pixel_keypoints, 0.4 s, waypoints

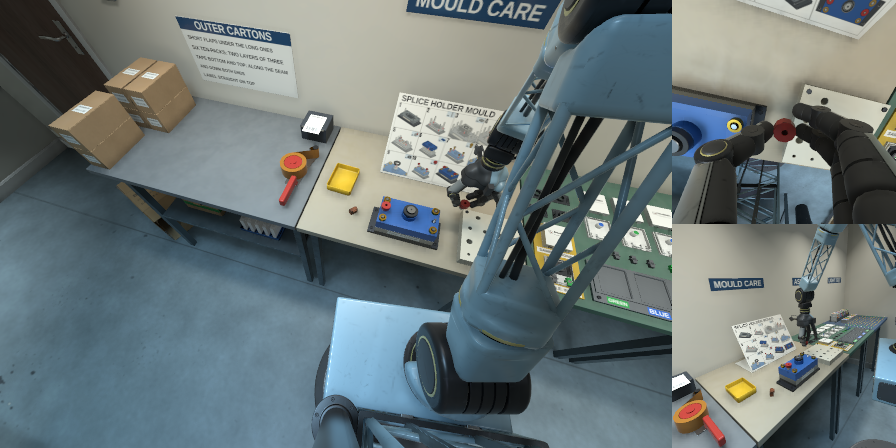R 419 -71 838, 4 51 86, 99 8 -9, 28, tips 0 -26 176, 30 19 177, 0 25 179, -30 101 173. Base. Camera 788, 0 -52 -86

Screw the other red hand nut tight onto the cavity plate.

R623438453603474458613478457t500509497i500497499m500489497r500495503 B500500500
